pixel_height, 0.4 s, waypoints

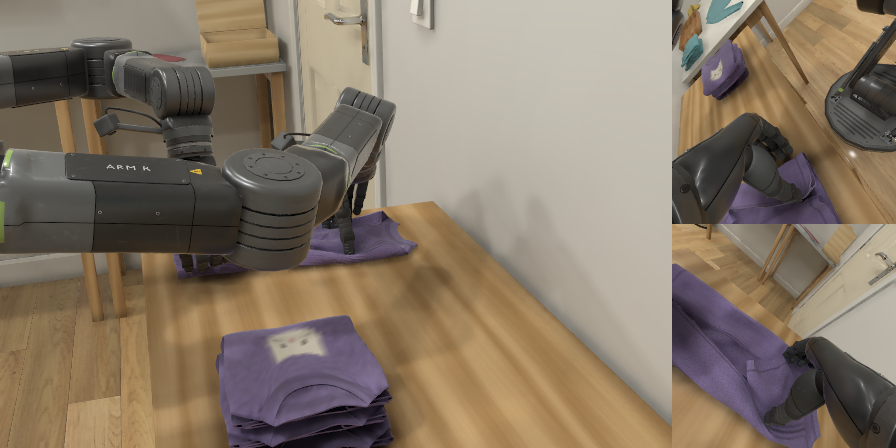R -19 470 1144, 0 100 -1, -24 1 97, 86, tips 12 -4 125, 21 97 126, 4 97 126, -13 97 121, -28 98 106. L -216 454 1043, -6 97 24, -23 -24 94, 45, tips 9 4 124, 21 -56 126, 4 -55 125, -13 -56 122, -28 -69 110. Base. Camera 489, -2 37 93, 100 5 0

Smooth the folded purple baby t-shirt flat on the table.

R337234019500500500501t500500500m500500500r500500500l500500500 L191258035500500500466t505466500i500500500m500500500r500500500l499500501 B500500500
